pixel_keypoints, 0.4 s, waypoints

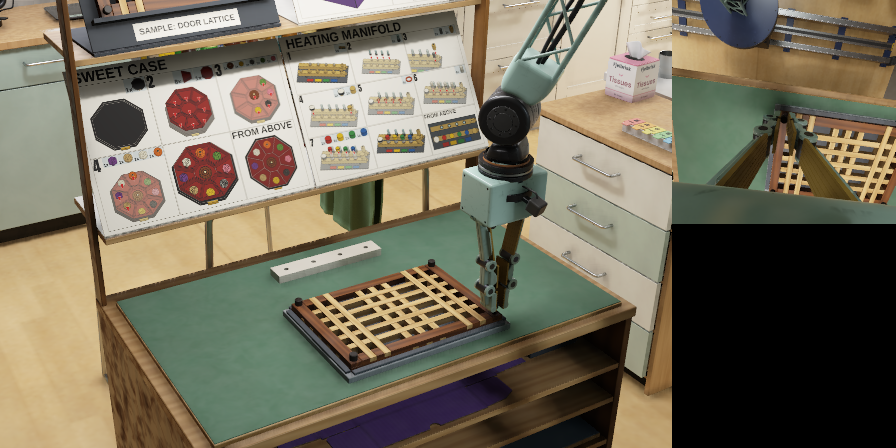R 279 125 1686, 0 89 45, -87 23 -44, 12. Base. Camera 950, 0 -89 -45

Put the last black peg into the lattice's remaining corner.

R662523504661611502652615505 B500500500
